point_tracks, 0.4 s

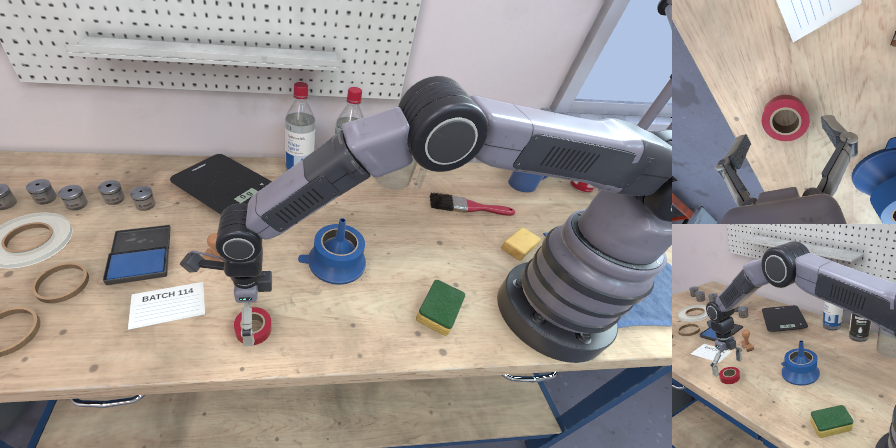R -145 157 616, -9 73 68, -10 -68 72, 86. Camera 590, 9 -73 -68
0: (244.4, 270.0, 0.535)
1: (247.7, 343.7, 0.578)
2: (252.0, 289.8, 0.655)

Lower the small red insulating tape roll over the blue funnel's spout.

0: (244.3, 275.4, 0.545)
1: (247.5, 347.5, 0.588)
2: (251.7, 294.0, 0.665)
